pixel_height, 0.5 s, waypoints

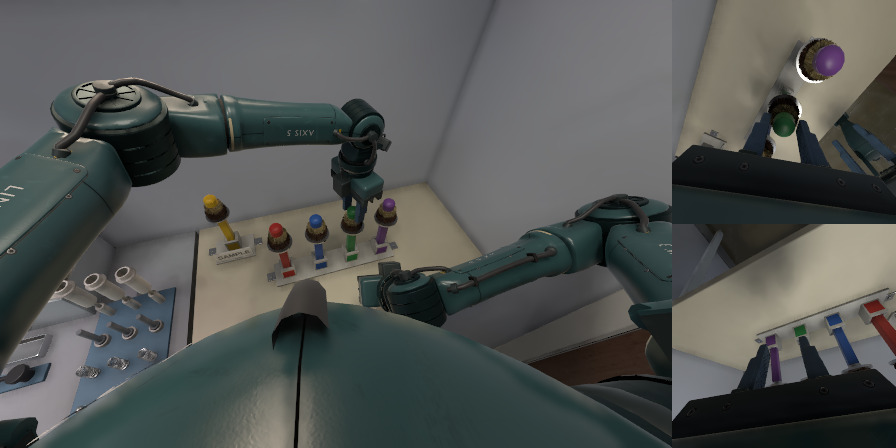R 91 484 235, -5 83 56, -100 0 -9, 41. L 39 417 374, 0 100 0, 56 0 -83, 37. Base. Head -6 51. Camera 618, 0 78 63, 100 0 0

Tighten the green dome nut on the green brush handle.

R378279134 L352210201500629500481 B500500500
